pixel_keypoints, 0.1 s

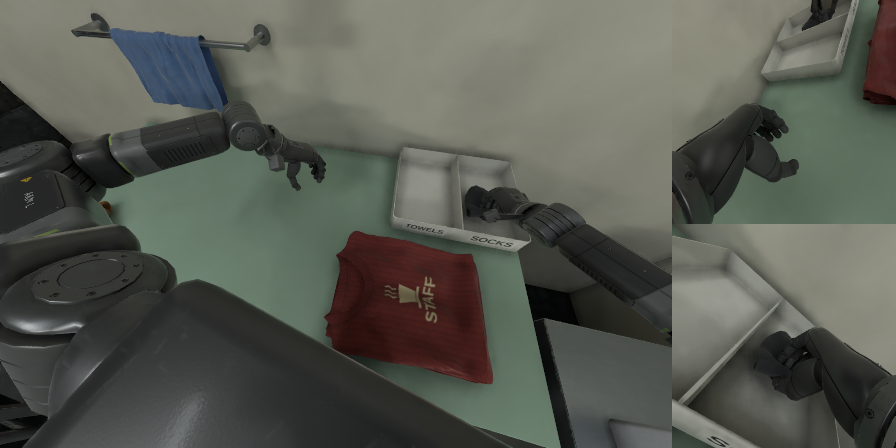R 445 -39 669, 5 30 95, 12 -95 29, 22, tips 14 28 124, 21 64 125, 4 65 125, -13 64 122, -28 66 110. L -77 -115 614, 2 55 83, -85 44 -28, 46, tips 15 -16 124, 21 -77 125, 4 -77 125, -13 -78 121, -28 -80 109. Base. Head 26 54. Camera 578, -2 -55 -83

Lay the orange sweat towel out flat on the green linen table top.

R675453497647492494646468499t500499500i500502500m500503500r500504500l500503500 L465381500460444498483428502t500500500i500501500m500500500r500501500l500500500 B500500500
